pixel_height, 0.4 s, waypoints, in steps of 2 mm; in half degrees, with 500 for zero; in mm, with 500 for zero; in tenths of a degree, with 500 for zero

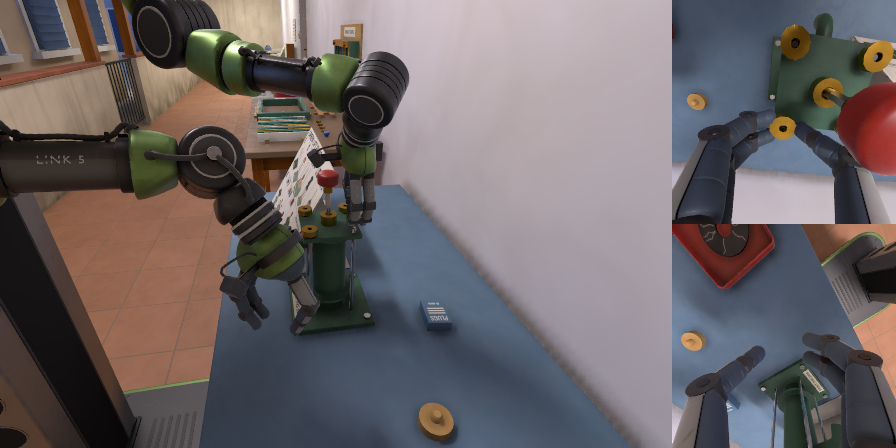R -80 363 367, 0 100 0, -94 0 34, 40, tips 0 -30 146, 12 28 146, -12 28 147. L 37 293 562, 0 100 1, -23 -1 97, 18, tips 0 18 145, 12 -17 145, -12 -16 145. Base. Camera 1259, 1 49 87, 100 -1 0

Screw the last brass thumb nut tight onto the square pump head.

R276319448501500500501t500500500i500500500m500500500 L353220476500506500485t500475489i500521491m500520491 B500500500
